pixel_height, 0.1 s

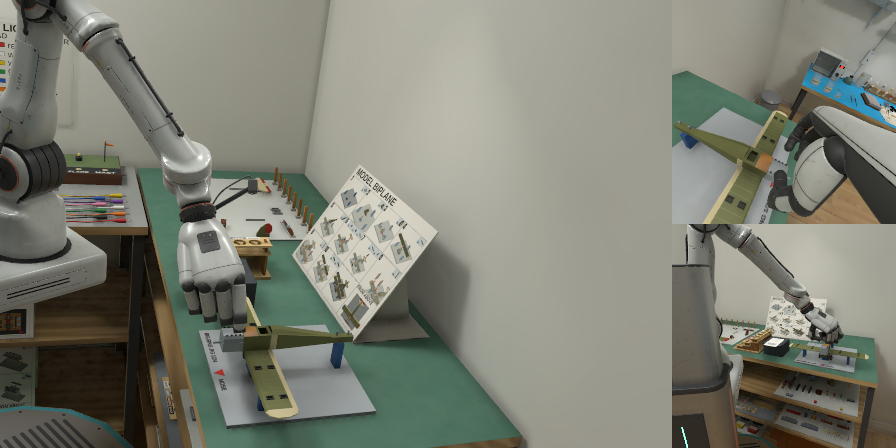R -83 671 1102, 23 97 10, 34 2 -94, 23, tips 24 35 155, 24 98 157, 9 62 105, -14 57 93, -30 55 84. Base. Camera 793, 6 38 92, 99 -16 0

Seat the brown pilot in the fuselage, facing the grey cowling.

R233320123500500500519t500484516i497522517m500500500r500500500l500500500 B500500500
